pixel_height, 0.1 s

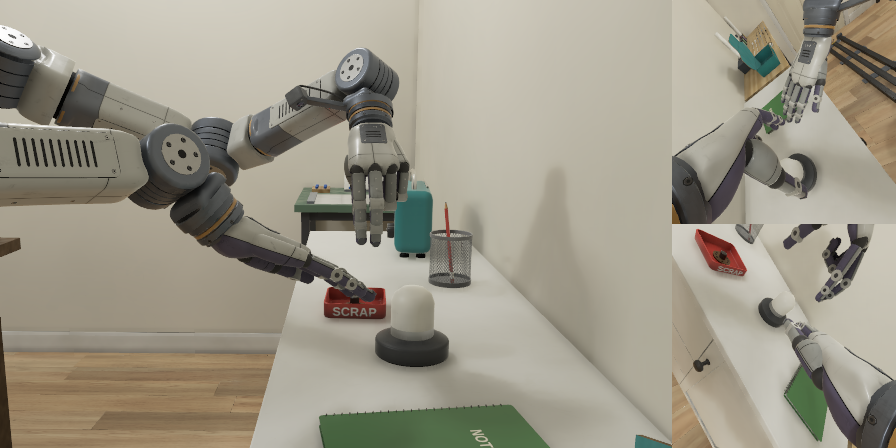R -59 236 667, 14 99 -8, 88 -9 46, 29, tips 55 104 75, 27 143 97, 5 153 102, -18 145 97, -40 123 85. L 37 143 805, 0 100 0, -6 0 100, 96, tips 15 11 123, 24 -104 125, 6 -105 125, -10 -40 66, -22 -39 60. Base. Camera 318, 0 17 99, 100 0 0

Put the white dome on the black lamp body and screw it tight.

R282329082500500500499t500500500i500499501m500499501r500499500l500500500 L362225177t500500501i500500500m500500500r500500499l500500499 B500500500
